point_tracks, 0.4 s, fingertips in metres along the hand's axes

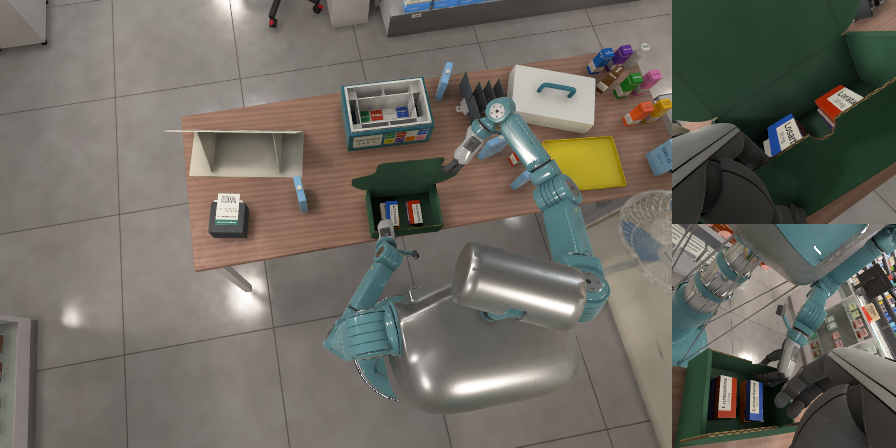R 369 -196 1372, -20 16 97, -58 77 -25, 48, tips 15 15 125, 21 78 126, 4 79 125. L 186 35 1534, 16 18 97, 18 96 -21, 0, tips 15 -37 124, 21 -49 125, 4 -51 125. Base. Camera 2278, 0 -30 -96
0: (471.3, 148.6, 1.256)
1: (457.7, 153.0, 1.380)
2: (446.4, 168.9, 1.363)
3 thumb: (0.015, 0.015, 0.125)
4 index: (0.021, 0.078, 0.126)
5 middle: (0.004, 0.079, 0.125)
10: (386.3, 227.1, 1.417)
11: (388.4, 235.8, 1.532)
12: (387.3, 230.3, 1.536)
13 thumb: (0.015, -0.037, 0.124)
14 index: (0.021, -0.049, 0.125)
15 middle: (0.004, -0.051, 0.125)
base: (0.000, 0.000, 0.000)

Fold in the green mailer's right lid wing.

0: (471.1, 148.2, 1.257)
1: (457.5, 152.7, 1.381)
2: (446.3, 168.6, 1.364)
3 thumb: (0.015, 0.016, 0.125)
10: (385.6, 228.5, 1.434)
11: (387.6, 237.4, 1.548)
12: (386.4, 232.0, 1.552)
13 thumb: (0.016, -0.049, 0.121)
14 index: (0.020, -0.044, 0.123)
15 middle: (0.004, -0.048, 0.123)
